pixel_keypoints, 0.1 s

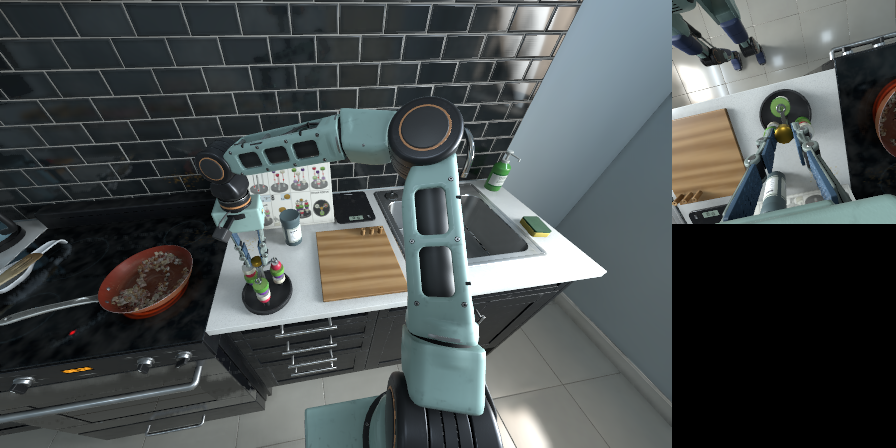R -214 90 625, 0 74 67, -98 12 -14, 28. Base. Camera 670, 0 -74 -67

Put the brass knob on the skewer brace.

R409498520427546516413549519 B500500500
